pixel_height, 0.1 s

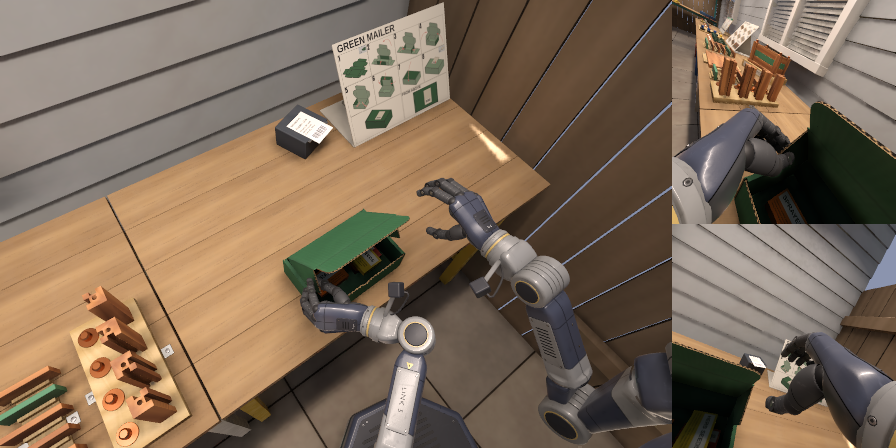R 232 633 410, -49 71 51, -30 -69 66, 67, tips 15 6 125, 21 88 125, 4 88 126, -12 88 121, -28 90 109. L 7 757 297, -44 43 79, 90 12 43, 0, tips 15 -37 124, 21 -52 126, 4 -52 124, -13 -56 121, -27 -49 109. Base. Camera 896, 6 86 51, 100 -7 0

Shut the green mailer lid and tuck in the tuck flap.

R419210281498486486499t500500500i500500500m500500500r500500500l500500500 L312283137499500500500t498491497i499509496m500500500r500500500l500499500 B500500500
